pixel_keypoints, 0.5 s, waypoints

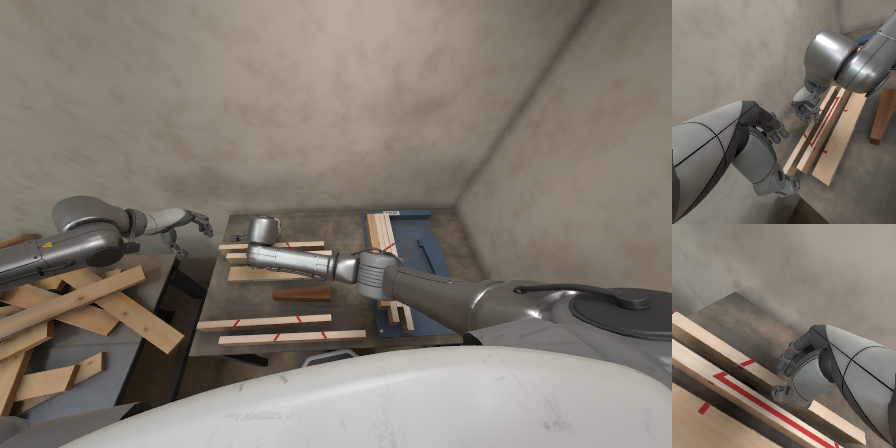R -246 67 847, -8 65 75, -9 -76 65, 23, tips 15 31 135, 25 70 135, 6 71 136, -11 71 132. L -400 52 640, 6 63 78, -50 69 -52, 62, tips 12 -12 134, 25 -90 136, 7 -90 136, -11 -90 131. Base. Head -10 54. Camera 804, 0 -58 -81

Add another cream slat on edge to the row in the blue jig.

R432499530t500501499m500500500r500500500 L334484500347544497373508504t500500500i500500500m500500500r500499500 B500500500
